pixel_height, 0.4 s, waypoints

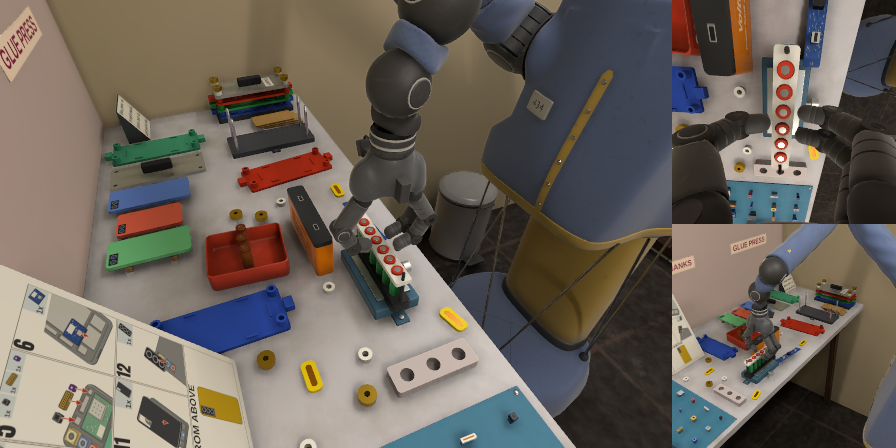R 61 441 449, -3 100 0, 93 3 36, 30, tips 0 -28 159, 15 25 160, -15 25 160. Camera 530, -2 66 75, 100 2 0

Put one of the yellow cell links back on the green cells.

R379238102500500500496t500503500i500499500m500499500
